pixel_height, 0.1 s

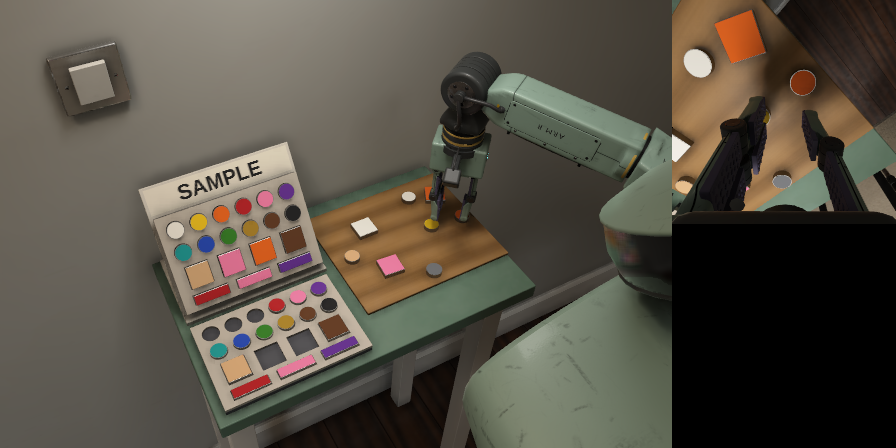R 183 778 795, -1 100 0, 95 0 -31, 34. Base. Camera 833, -1 72 70, 100 1 0

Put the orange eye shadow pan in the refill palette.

R461202047501500499500
